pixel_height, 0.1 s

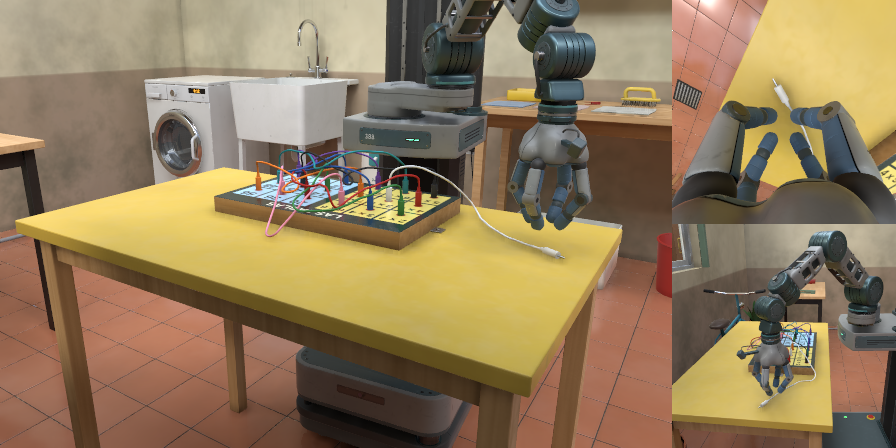R 352 290 933, 0 100 0, -70 0 72, 32, tips 0 -26 157, 25 0 158, 0 25 157, -26 0 158. Base. Camera 349, 0 31 95, 100 1 0

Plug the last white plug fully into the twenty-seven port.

R544216058500500500501t500500500i500500500m500500500r500500499 B500500500
